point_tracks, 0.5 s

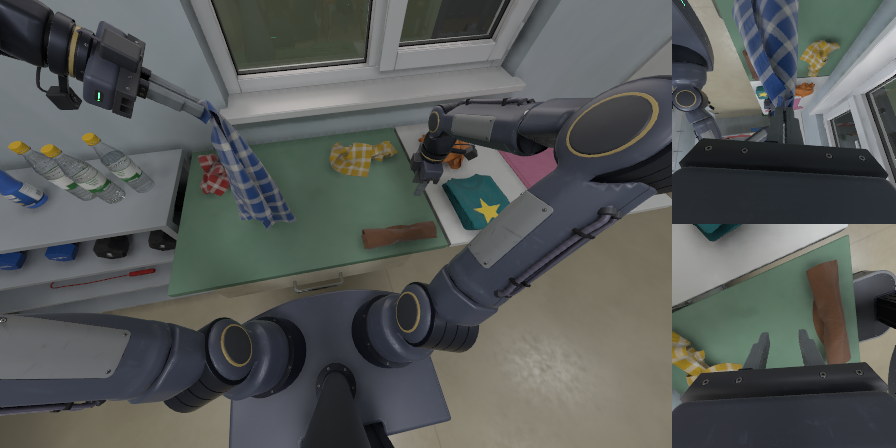R 250 -118 688, 0 50 87, -9 86 -50, 40. L -242 -202 383, 68 14 72, -17 -93 33, 2. Base. Head -10 60. Camera 1432, 0 -50 -87
0: (431.1, 154.8, 0.584)
1: (415.5, 177.1, 0.703)
2: (417.4, 192.4, 0.674)
10: (90.9, 58.5, 0.297)
11: (193.9, 100.3, 0.387)
12: (193.4, 110.2, 0.380)
base: (0.000, 0.000, 0.000)
head: (-0.178, 1.051)

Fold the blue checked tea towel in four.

0: (431.1, 154.8, 0.585)
1: (415.6, 177.1, 0.704)
2: (417.4, 192.4, 0.674)
10: (90.7, 58.1, 0.296)
11: (193.7, 100.5, 0.387)
12: (193.3, 109.3, 0.380)
